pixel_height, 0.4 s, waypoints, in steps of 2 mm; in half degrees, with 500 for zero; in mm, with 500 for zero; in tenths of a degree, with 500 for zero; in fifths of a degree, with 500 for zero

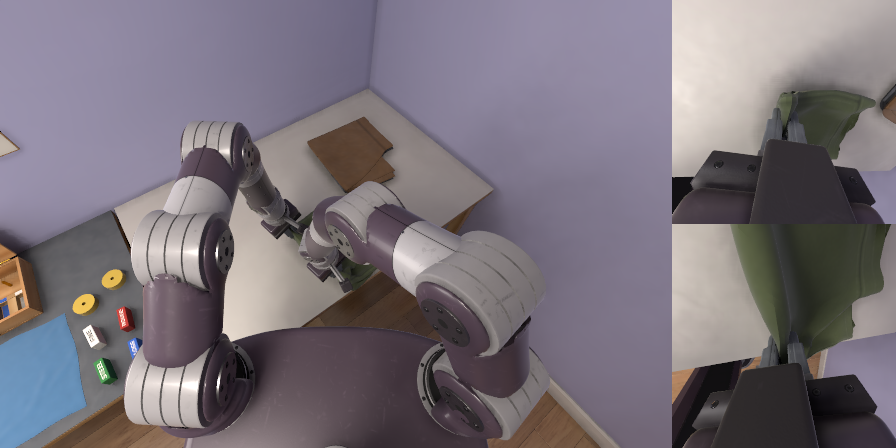R -4 819 362, 17 97 17, 68 -24 69, 15. L -131 817 484, 17 97 18, 68 -24 69, 11. Base. Head 0 58. Camera 1664, 0 85 53, 100 0 0

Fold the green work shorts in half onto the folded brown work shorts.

R336261440502500497494 L292222441502500497495 B500500500
